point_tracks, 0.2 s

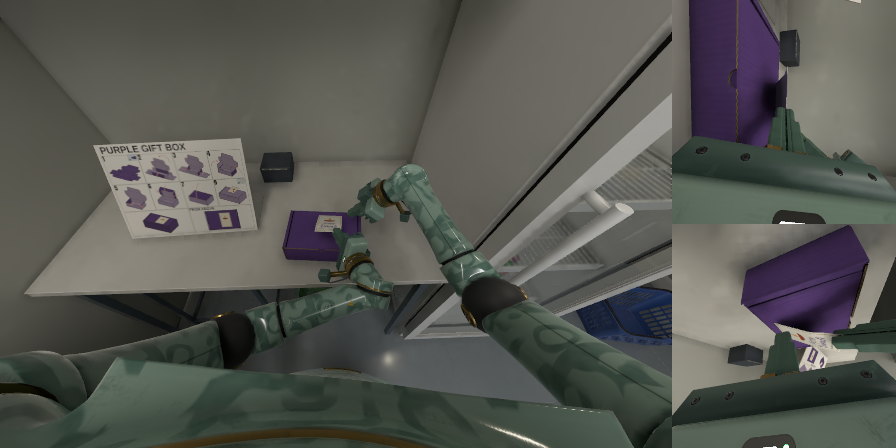R 49 -34 674, -57 30 76, -24 82 -51, 0. L 4 26 636, -36 -55 75, 19 -83 -52, 0. Base. Head 5 52. Camera 1493, 0 -62 -78
0: (380.1, 195.8, 0.583)
1: (352.0, 209.0, 0.680)
2: (350.6, 214.3, 0.669)
10: (354.4, 260.9, 0.546)
11: (337.0, 229.2, 0.631)
12: (335.7, 235.0, 0.642)
base: (0.000, 0.000, 0.000)
head: (0.089, 0.901)

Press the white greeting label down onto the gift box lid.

0: (367.3, 198.8, 0.592)
1: (341.4, 211.4, 0.689)
2: (339.8, 216.7, 0.679)
10: (353.8, 265.7, 0.555)
11: (336.7, 233.7, 0.639)
12: (335.3, 240.3, 0.652)
head: (0.091, 0.901)
